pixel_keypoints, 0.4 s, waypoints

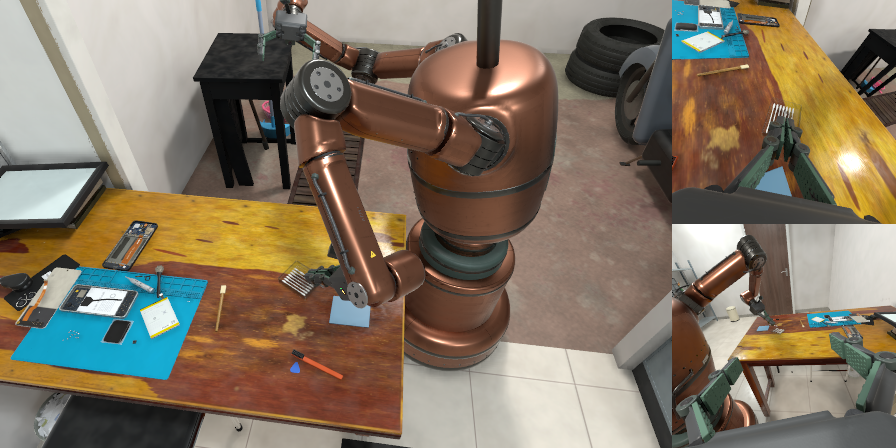R -139 -470 1210, -1 88 -47, -99 -7 -11, 138. L -50 120 962, -61 11 79, 61 -58 55, 1. Camera 842, 0 -69 -72

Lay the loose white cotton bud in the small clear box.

R454214500 L499568522470567518466573522
